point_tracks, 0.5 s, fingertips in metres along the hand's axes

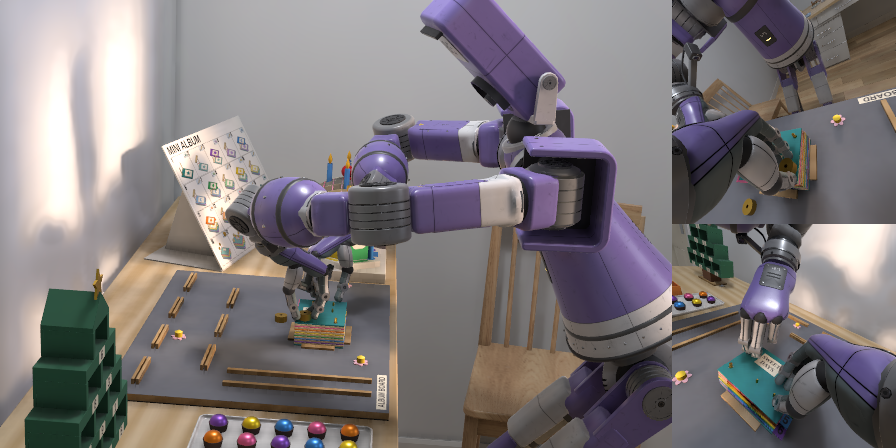R -10 135 1956, 3 100 -5, -96 2 -26, 13, tips 15 33 124, 23 61 125, 6 61 125, -10 41 66. L -56 158 1869, -5 96 29, -89 8 -44, 16, tips 15 -31 124, 23 -62 125, 6 -61 125, -10 -42 56. Base. Camera 763, 6 -96 -28
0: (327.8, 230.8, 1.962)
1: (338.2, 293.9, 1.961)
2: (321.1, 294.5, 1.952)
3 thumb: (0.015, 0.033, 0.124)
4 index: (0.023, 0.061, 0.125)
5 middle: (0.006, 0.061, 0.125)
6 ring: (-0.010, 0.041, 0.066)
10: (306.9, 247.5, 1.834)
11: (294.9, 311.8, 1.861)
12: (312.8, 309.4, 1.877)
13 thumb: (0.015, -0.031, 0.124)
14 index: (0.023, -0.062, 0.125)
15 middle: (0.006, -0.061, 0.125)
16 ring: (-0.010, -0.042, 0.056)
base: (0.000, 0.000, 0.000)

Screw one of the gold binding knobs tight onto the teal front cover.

0: (328.0, 231.8, 1.963)
1: (338.8, 294.8, 1.961)
2: (321.1, 295.5, 1.952)
5 middle: (0.006, 0.063, 0.126)
10: (308.2, 247.8, 1.834)
11: (300.2, 309.6, 1.874)
12: (309.1, 312.6, 1.862)
13 thumb: (0.016, -0.047, 0.120)
14 index: (0.023, -0.054, 0.123)
15 middle: (0.006, -0.055, 0.123)
16 ring: (-0.010, -0.042, 0.057)
